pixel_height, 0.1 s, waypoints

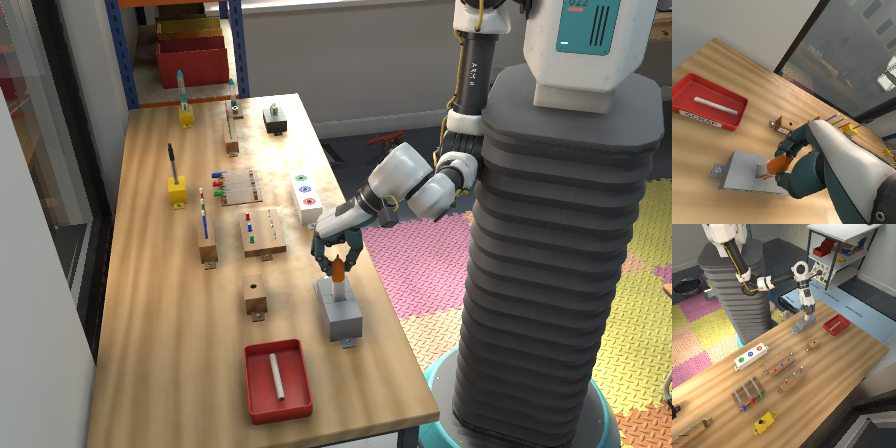R -3 683 850, 0 100 0, -100 0 10, 11, tips 10 32 124, 24 60 125, 6 58 124, -10 43 56, -22 42 51. Base. Camera 804, -1 57 82, 100 1 0

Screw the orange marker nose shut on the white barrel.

R336264124500512500489t514520493i498491498m500494498r500499500l501500500 B500500501
